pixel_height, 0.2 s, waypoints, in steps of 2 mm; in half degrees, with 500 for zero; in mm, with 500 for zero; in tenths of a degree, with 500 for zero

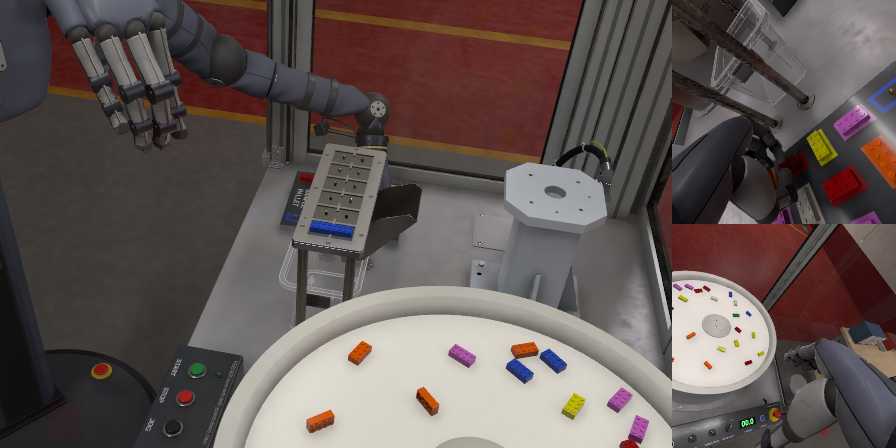R -153 342 587, 0 100 0, 68 0 -73, 96, tips 15 -12 123, 21 106 124, 4 106 125, -13 107 122, -28 104 102. L 117 975 1232, 16 99 -2, 14 0 99, 1, tips 18 -35 106, 18 -60 108, 7 -44 75, -10 -40 66, -22 -39 59. Base. Camera 1721, 4 62 78, 100 -6 0

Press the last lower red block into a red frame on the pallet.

R132099689 L366220374500500500499t500496498i501504498m500500499r500500500l500500500 B500500500
